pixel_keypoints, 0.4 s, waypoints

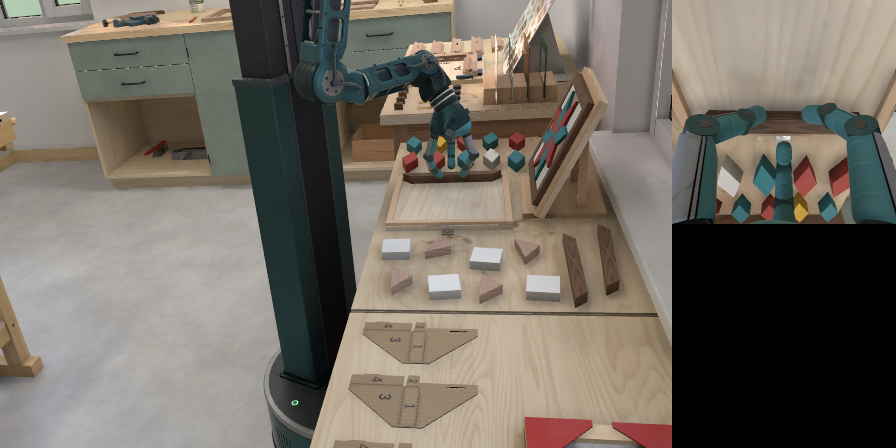R 269 -129 1560, 11 87 48, -77 -23 59, 44, tips 0 -30 152, 26 15 152, -26 15 152. Base. Camera 635, -11 -90 -43

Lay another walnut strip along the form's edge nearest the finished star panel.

R643356403654441402634432406t500499500i500500500m500500500 B500500500
